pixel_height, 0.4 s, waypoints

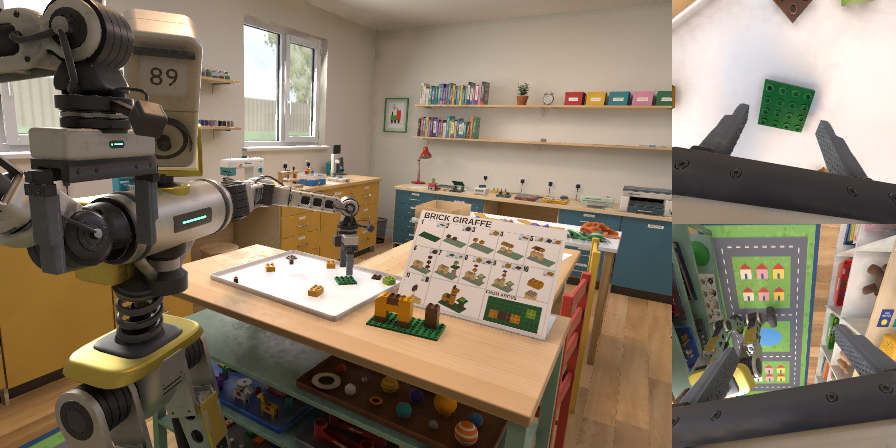R -238 131 459, 0 100 0, -33 0 -94, 110. L 51 460 1446, 0 100 0, 22 0 -98, 78. Base. Camera 514, 1 21 98, 100 -4 0

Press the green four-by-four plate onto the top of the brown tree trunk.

R105245382 L345272034500499500500 B500500500
